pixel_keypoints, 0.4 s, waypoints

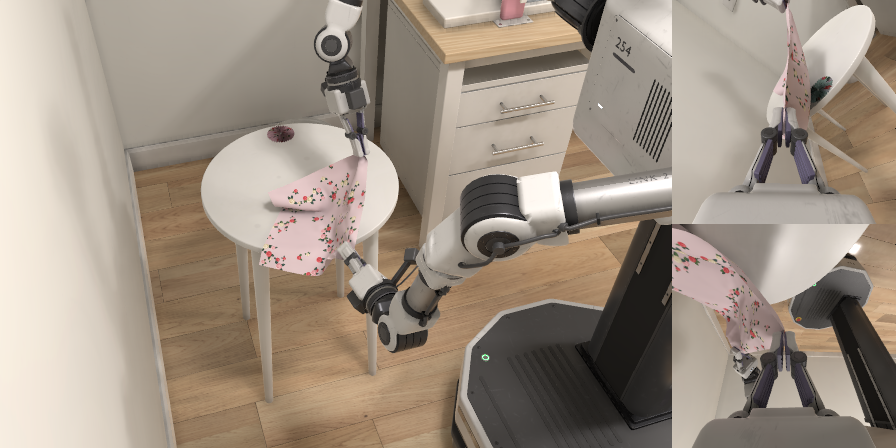R 50 -154 1426, 25 90 37, 86 -38 34, 1. L 22 53 1331, -41 -57 71, 56 46 69, 2. Camera 1662, 0 -72 -70

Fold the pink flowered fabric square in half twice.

R522332521534415526544406527 L546614518522557517515546514
